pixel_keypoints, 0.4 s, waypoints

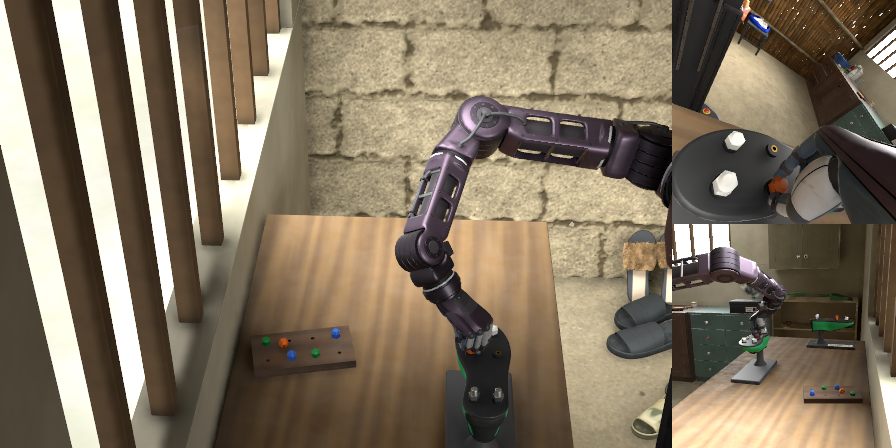R 228 207 1888, 2 80 60, 84 31 -44, 3, tips 10 28 104, 15 50 106, 6 36 58, -8 33 52, -17 33 47. Base. Camera 1451, -3 -81 -59

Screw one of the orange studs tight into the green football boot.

R637598501631675501634686499t507519493i502478489m500500495r500500497l500501497 B500500500
